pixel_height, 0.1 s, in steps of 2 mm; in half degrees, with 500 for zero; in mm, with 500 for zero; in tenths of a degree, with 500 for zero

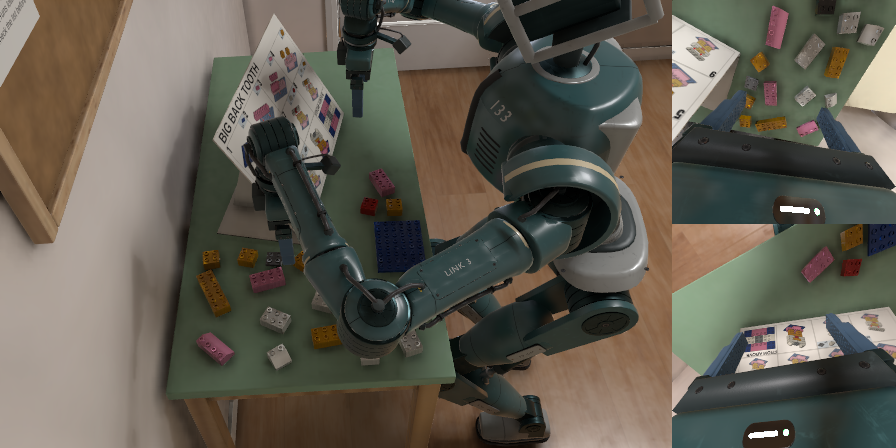R 26 792 1046, 0 100 0, -12 0 -99, 110. L -109 802 677, 1 100 0, 9 0 -100, 100. Base. Camera 1694, -2 76 65, 100 3 0

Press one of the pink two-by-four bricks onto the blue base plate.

R359092451 L267244423500481501460 B500500500
